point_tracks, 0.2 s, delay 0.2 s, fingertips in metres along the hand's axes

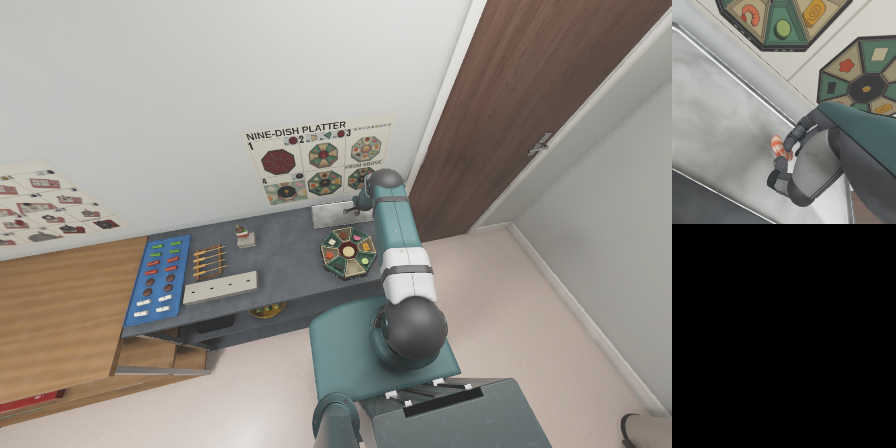R 107 -67 1194, 2 56 83, -7 -82 56, 2, tips 18 34 106, 18 59 108, 6 44 68. Base. Camera 985, 0 -56 -83
0: (356.3, 195.4, 1.095)
1: (355.3, 212.0, 1.188)
2: (354.8, 208.7, 1.200)
3 thumb: (0.018, 0.034, 0.106)
4 index: (0.018, 0.059, 0.108)
5 middle: (0.006, 0.044, 0.068)
base: (0.000, 0.000, 0.000)

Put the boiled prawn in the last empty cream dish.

0: (352.3, 193.3, 1.051)
1: (356.8, 211.8, 1.134)
2: (355.2, 209.3, 1.147)
3 thumb: (0.018, 0.036, 0.105)
4 index: (0.018, 0.056, 0.107)
